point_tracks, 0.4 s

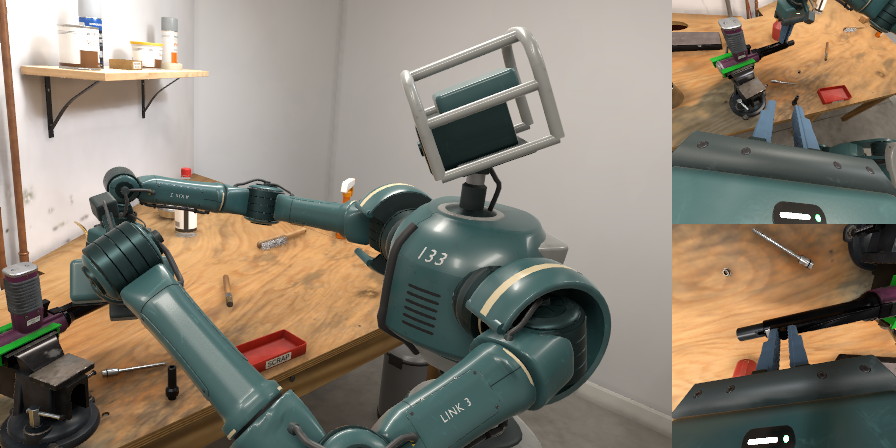R -466 118 1125, -22 94 28, -35 19 -92, 13. L -284 93 727, -35 27 90, 93 -2 37, 24. Base. Camera 636, 8 -96 -28
0: (116.2, 225.8, 1.091)
1: (115.9, 277.5, 1.140)
2: (104.3, 282.1, 1.110)
10: (122.7, 275.9, 0.619)
11: (140.6, 291.4, 0.735)
12: (105.0, 293.7, 0.719)
base: (0.000, 0.000, 0.000)

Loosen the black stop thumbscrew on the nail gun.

0: (116.1, 225.5, 1.091)
1: (117.4, 276.5, 1.145)
2: (101.3, 282.8, 1.103)
10: (122.7, 275.8, 0.619)
11: (140.5, 291.5, 0.735)
12: (105.0, 293.8, 0.719)
